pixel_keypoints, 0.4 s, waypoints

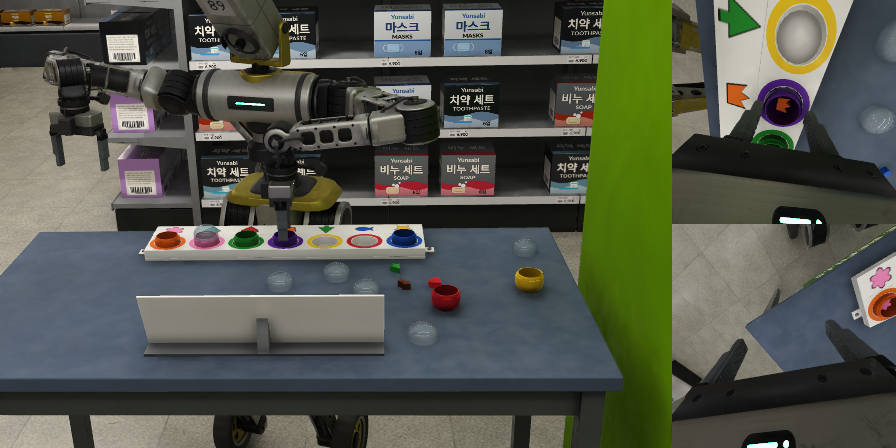R -580 -140 1970, 2 93 38, 93 12 -34, 110. L -113 11 1881, 2 92 39, -3 39 -92, 58. Base. Camera 779, -2 -92 -38

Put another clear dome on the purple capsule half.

R240331500224404500271411500 L445424498446515495450490502
